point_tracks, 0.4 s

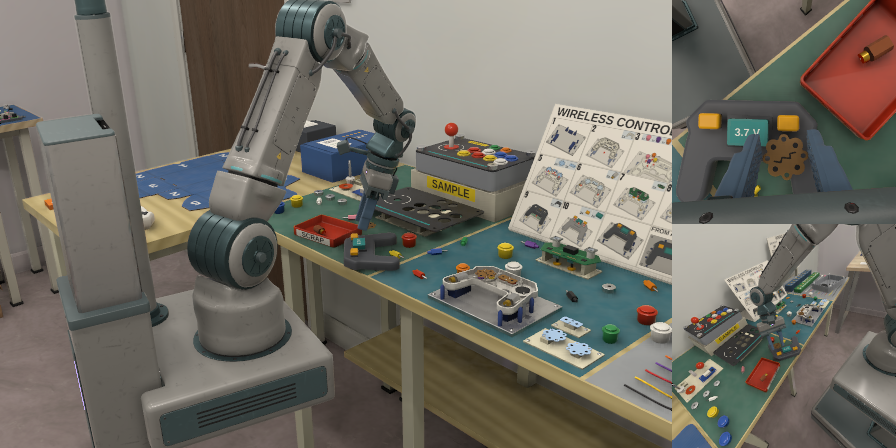R 57 -8 1574, -28 90 33, -8 -36 93, 38. Base. Camera 649, -5 -93 -37
0: (378.3, 167.8, 1.534)
1: (363.0, 224.2, 1.546)
2: (360.0, 214.5, 1.601)
base: (0.000, 0.000, 0.000)

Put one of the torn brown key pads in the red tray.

0: (349.3, 163.1, 1.599)
1: (335.2, 217.3, 1.611)
2: (332.1, 208.4, 1.663)
